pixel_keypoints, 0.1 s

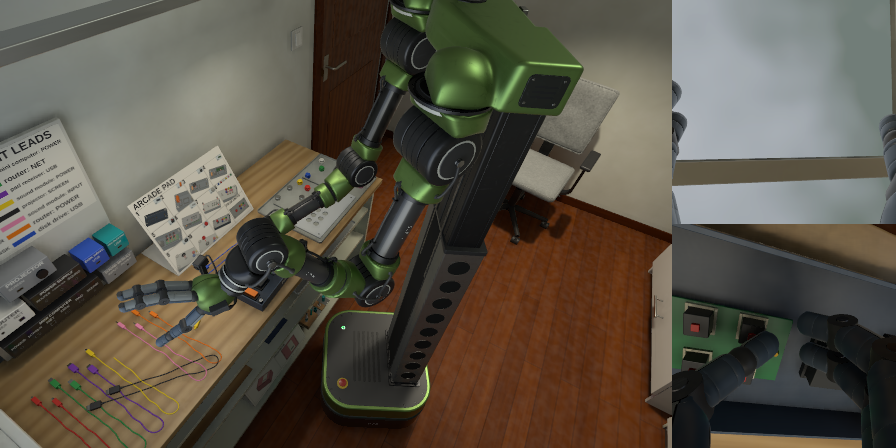R -224 155 1416, -8 78 62, -10 61 -79, 12, tips 0 -12 144, 12 17 146, -12 17 146. L -322 167 676, -89 37 -27, 5 65 76, 126, tips 0 75 145, 12 -74 147, -12 -74 147. Base. Camera 1184, 7 -69 -72

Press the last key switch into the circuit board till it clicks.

R437518492439550496436563487t500484505i500500500m500500500 L381598500329669500294609500 B500500500
